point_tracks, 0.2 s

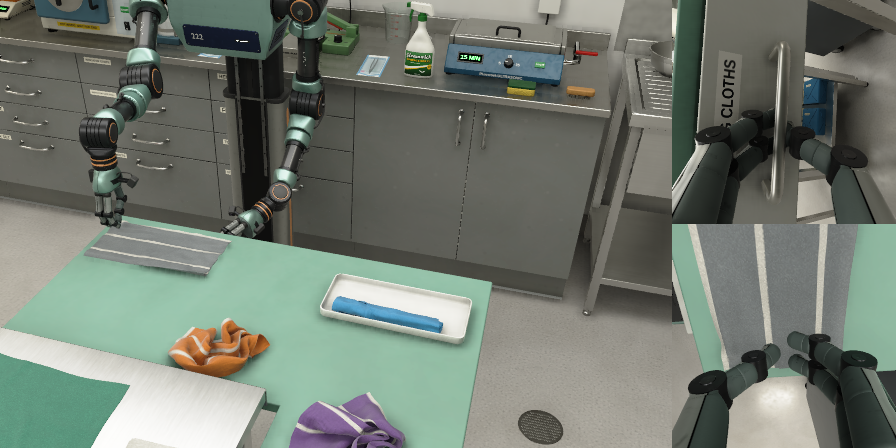R -550 -11 1773, 1 87 50, -26 48 -84, 6, tips 0 -12 145, 12 11 147, -12 11 147. L -315 72 1950, -64 64 -42, 8 60 79, 0, tips 0 1 143, 12 -8 146, -12 -2 144. Base. Camera 1884, 1 -84 -55
0: (106.2, 175.4, 1.714)
1: (117.1, 216.2, 1.784)
2: (111.7, 221.2, 1.763)
3: (0.000, -0.012, 0.145)
4: (0.012, 0.011, 0.147)
5: (-0.012, 0.011, 0.147)
10: (250.2, 221.2, 2.001)
11: (221.0, 251.5, 1.958)
12: (219.4, 247.3, 1.942)
13: (0.000, 0.001, 0.143)
14: (0.012, -0.008, 0.146)
15: (-0.012, -0.002, 0.144)
base: (0.000, 0.000, 0.000)

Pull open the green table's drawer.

0: (106.4, 174.9, 1.714)
1: (117.3, 215.8, 1.785)
2: (111.8, 220.8, 1.763)
3: (0.000, -0.012, 0.146)
5: (-0.012, 0.012, 0.147)
10: (251.3, 219.1, 2.007)
11: (222.0, 249.2, 1.964)
12: (220.5, 244.9, 1.948)
13: (0.000, -0.019, 0.130)
14: (0.012, 0.011, 0.136)
15: (-0.012, 0.011, 0.137)
